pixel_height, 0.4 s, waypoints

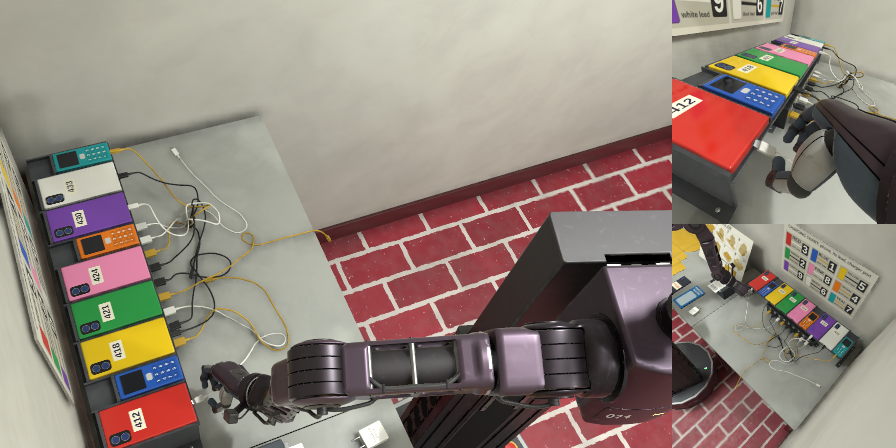R -73 1356 451, -47 86 -19, -43 -4 90, 10, tips 15 23 91, 14 56 91, 5 36 62, -8 33 55, -18 33 50. Base. Camera 1450, 11 84 53, 99 -12 0

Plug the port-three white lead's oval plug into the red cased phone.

R202395086492479552501t500500500i500500500m500500500r500500500l500500500 B500500500
